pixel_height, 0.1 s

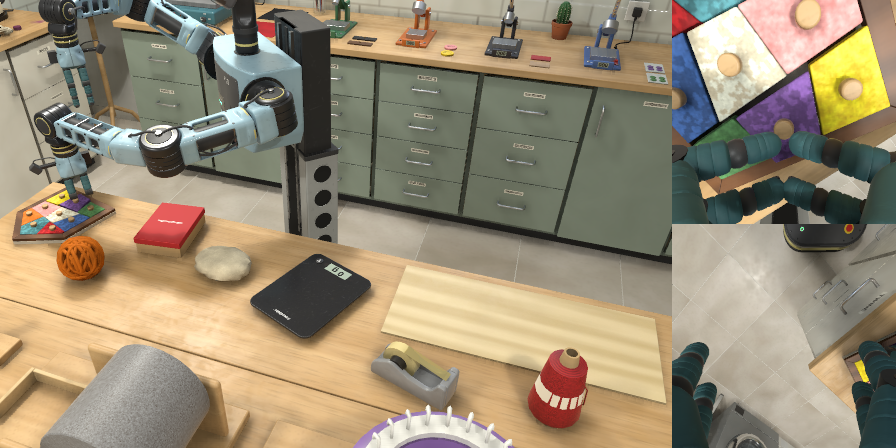R -700 634 1504, 0 100 0, 45 0 -89, 112, tips 19 -66 131, 19 66 131, -19 66 131, -19 -66 131. L -654 819 1262, 5 100 2, -46 0 89, 4, tips 19 11 108, 19 -10 106, -19 -6 107, -19 7 107. Base. Camera 851, 0 58 81, 100 0 0

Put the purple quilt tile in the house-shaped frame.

R079092217i500500500 L082196034500500500497t500498501i500502502m500502501r500498501 B500500500
